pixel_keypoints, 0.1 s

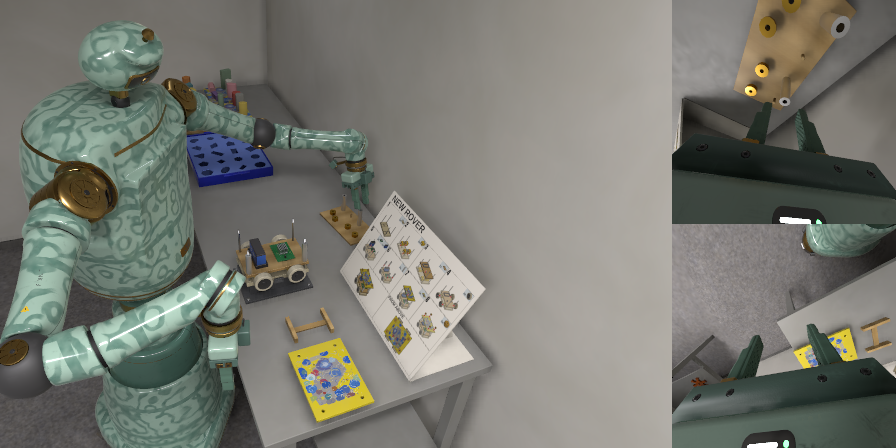R -203 272 934, -5 80 60, -13 -60 79, 62. L 85 -70 1633, 15 89 44, 66 -42 63, 34. Base. Camera 1008, 6 -80 -59

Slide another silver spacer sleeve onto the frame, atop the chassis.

R387648500 L519425507528469507518479507 B500500500
